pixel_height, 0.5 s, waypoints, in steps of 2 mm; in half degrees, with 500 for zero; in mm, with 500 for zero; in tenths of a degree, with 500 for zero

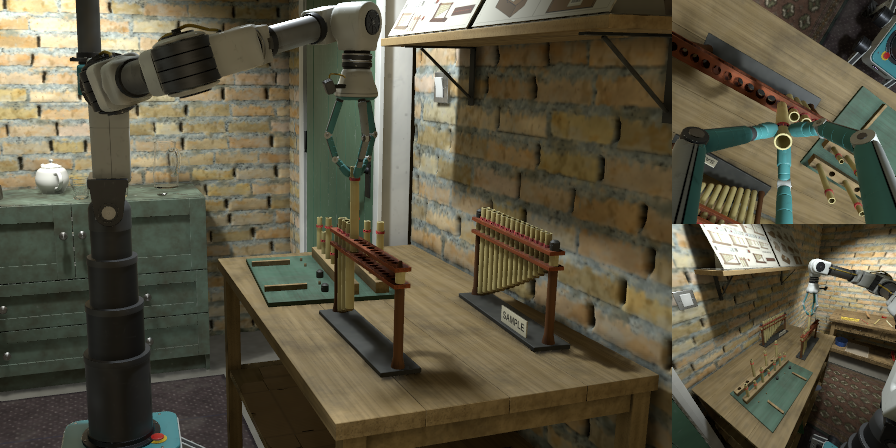R 38 195 1476, -1 100 1, -32 -1 95, 13, tips 0 -14 198, 10 6 199, -11 6 199. Base. Camera 1333, 0 20 98, 100 -1 0

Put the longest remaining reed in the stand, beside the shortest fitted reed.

R353215523500500500488t500510497i486492494m515492494 B500500500
